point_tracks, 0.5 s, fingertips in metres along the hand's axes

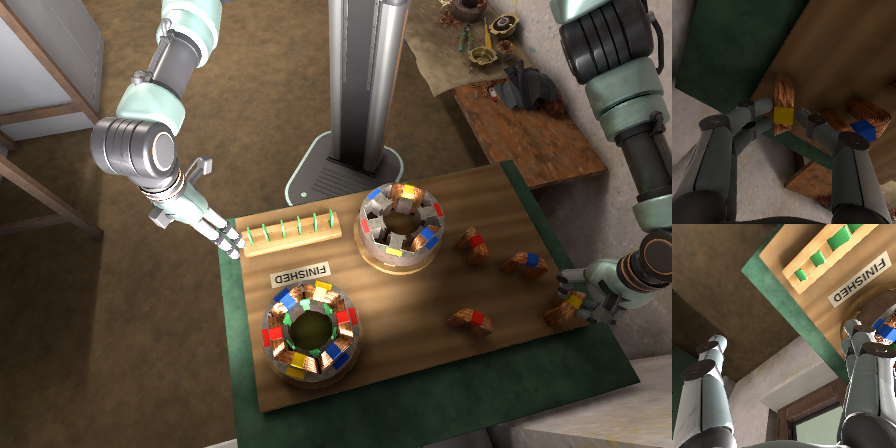R -243 13 640, 0 45 89, 91 38 -19, 126, tips 0 -75 146, 12 74 147, -12 74 147. L 453 144 666, 0 45 89, -72 -62 31, 25, tips 0 22 146, 12 -21 147, -12 -21 147. Base. Camera 756, 0 -45 -89
0: (173.7, 196.0, 0.532)
1: (167.8, 215.3, 0.654)
2: (235.2, 246.0, 0.626)
3 thumb: (0.000, -0.075, 0.146)
4 index: (0.012, 0.074, 0.147)
5 middle: (-0.012, 0.074, 0.147)
10: (621.5, 279.6, 0.559)
11: (564.2, 291.2, 0.673)
12: (586.6, 307.8, 0.659)
13 thumb: (0.000, 0.022, 0.146)
14 index: (0.012, -0.021, 0.147)
15 middle: (-0.012, -0.021, 0.147)
base: (0.000, 0.000, 0.000)

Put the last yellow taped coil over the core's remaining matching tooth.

0: (173.8, 195.9, 0.533)
1: (167.8, 215.3, 0.654)
2: (235.3, 246.0, 0.626)
10: (618.8, 280.3, 0.564)
11: (568.3, 296.0, 0.675)
12: (578.9, 303.8, 0.668)
13 thumb: (0.000, 0.008, 0.142)
14 index: (0.012, -0.009, 0.144)
15 middle: (-0.012, -0.009, 0.144)
base: (0.000, 0.000, 0.001)
